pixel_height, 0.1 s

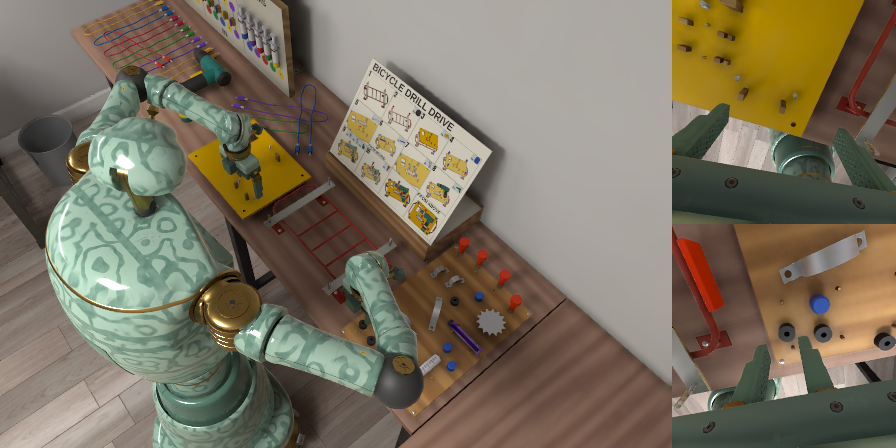R 64 1286 611, 0 100 0, 62 0 -78, 31. L -253 1243 985, 0 100 -1, 70 0 -71, 110. Base. Camera 1349, 0 83 56, 100 0 0

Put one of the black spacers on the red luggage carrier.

R363318039 L244181106 B500500500
